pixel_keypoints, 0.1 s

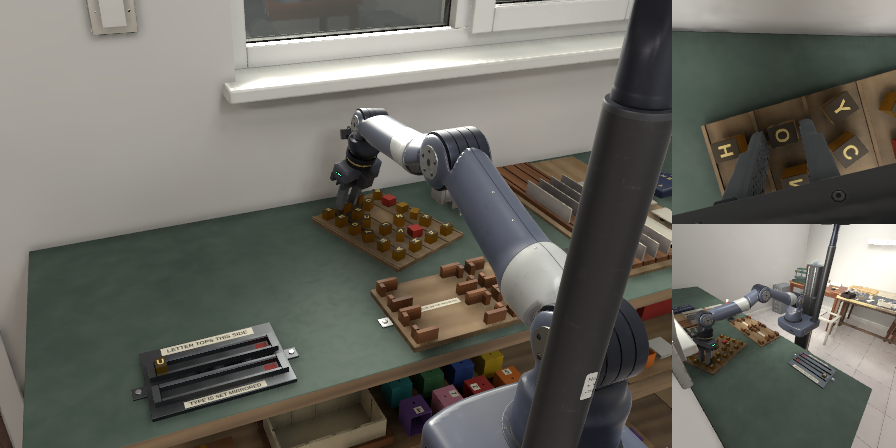R 25 -54 1466, -22 70 68, 75 -33 58, 31. Base. Camera 728, 1 -86 -50

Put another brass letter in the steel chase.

R522409501507469507512465495 B500500500
